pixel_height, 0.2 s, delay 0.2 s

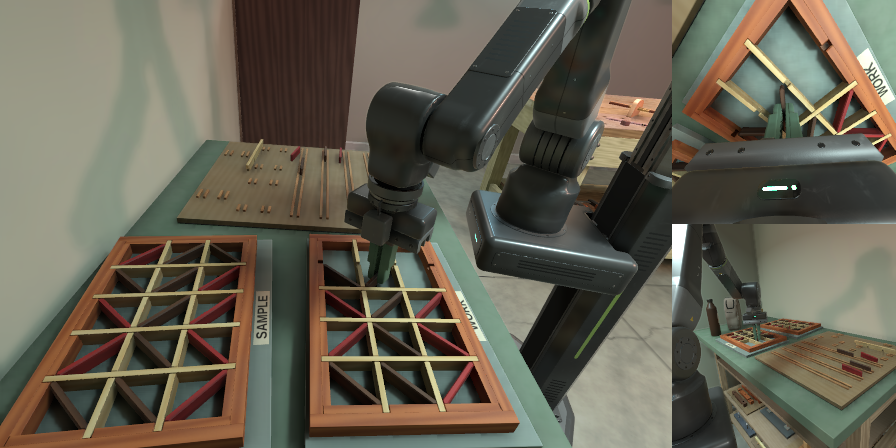R 92 334 409, 0 100 0, 81 0 -58, 5. Camera 368, 4 53 85, 100 -8 0

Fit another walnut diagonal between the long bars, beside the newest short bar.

R380274032500512501495
